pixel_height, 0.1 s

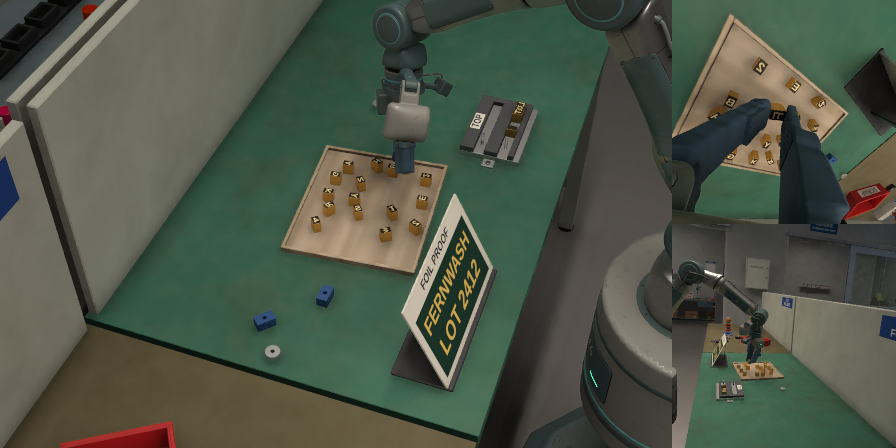R 89 1143 1299, 1 95 -30, 6 -30 -95, 18. Base. Camera 1225, -2 70 71, 100 3 0

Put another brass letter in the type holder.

R425146082501474499494 B500500500
